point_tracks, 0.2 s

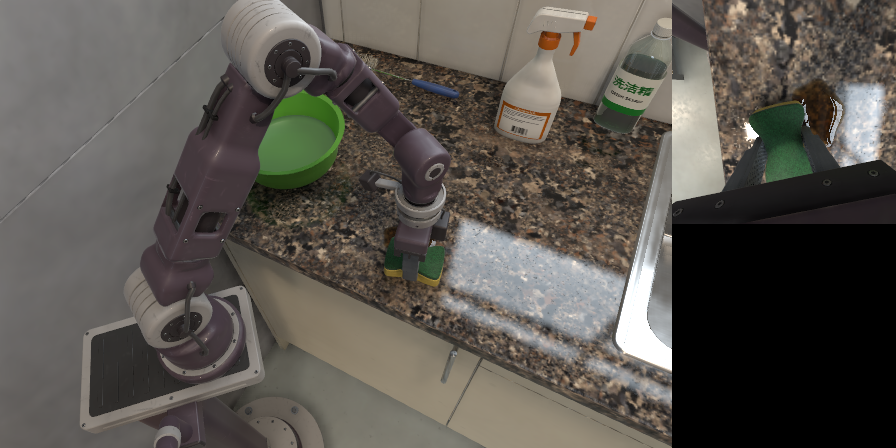R 134 62 789, 9 56 82, 30 -80 51, 47. Camera 716, -9 -56 -82
0: (416.7, 219.3, 0.690)
1: (408.5, 275.6, 0.772)
2: (416.8, 242.8, 0.806)

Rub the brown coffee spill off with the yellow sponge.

0: (419.3, 207.6, 0.704)
1: (411.1, 263.6, 0.786)
2: (418.8, 232.9, 0.819)
